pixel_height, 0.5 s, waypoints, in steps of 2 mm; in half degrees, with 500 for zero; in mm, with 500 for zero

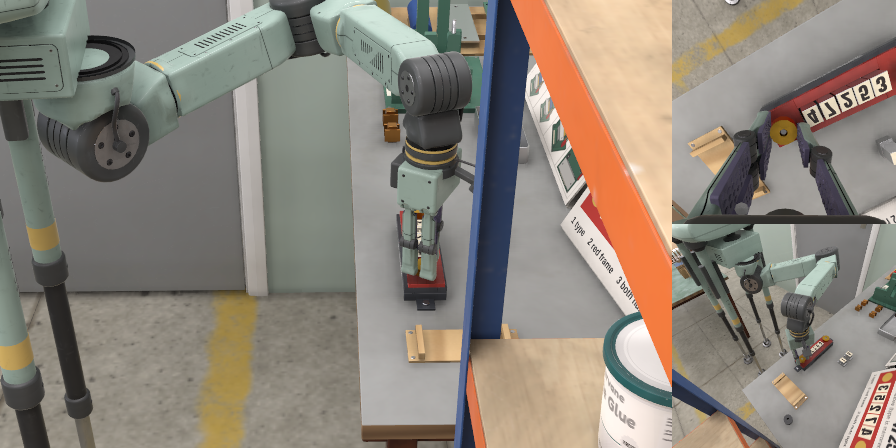R 111 762 1102, 0 100 1, 46 0 89, 27. Camera 1601, 0 54 84, 100 1 0

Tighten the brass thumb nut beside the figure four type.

R425256419499636500495
